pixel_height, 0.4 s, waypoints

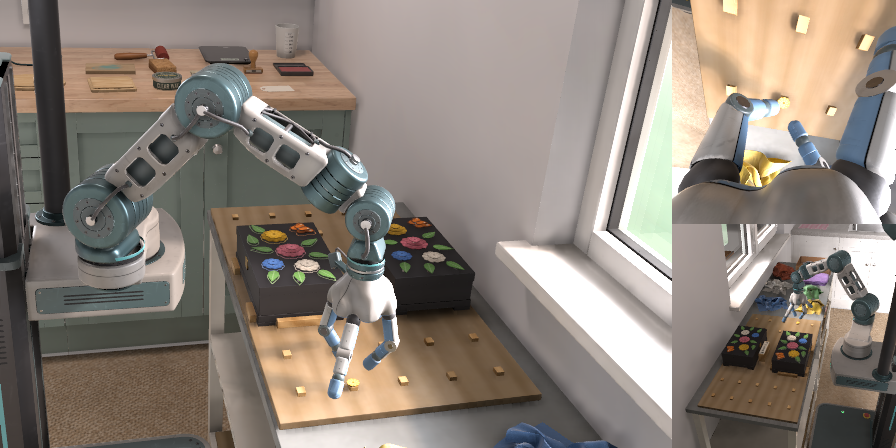R 89 760 1141, 0 100 0, 96 0 -30, 24, tips 0 -22 158, 125 0 137, 0 21 157, -124 0 138. Base. Camera 837, 3 42 91, 100 -7 0

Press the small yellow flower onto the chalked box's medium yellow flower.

R354365059499500500501t500500500i499500500m500500500r501500500 B500500500
